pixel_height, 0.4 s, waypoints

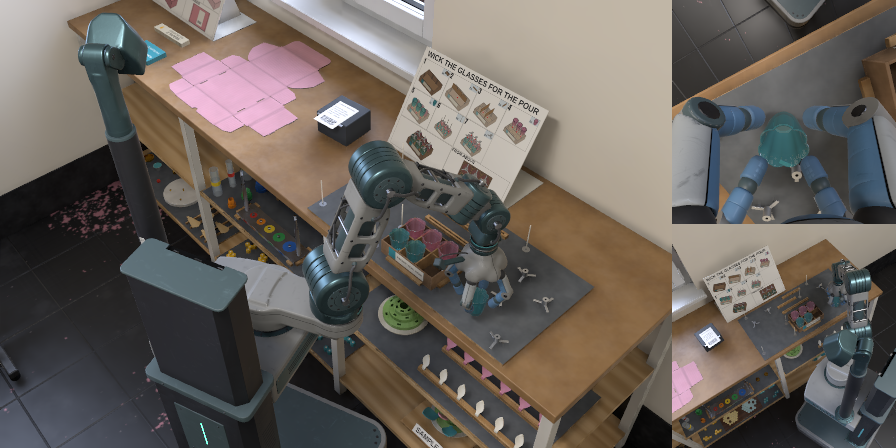R 267 1318 1095, 0 100 0, 51 0 86, 58, tips 0 -38 157, 38 0 157, 0 38 158, -38 0 157. Base. Camera 1385, -3 70 71, 100 4 0

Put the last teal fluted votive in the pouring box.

R476294067500500500490t500504500i496500500m500495500r505500500 B500500500
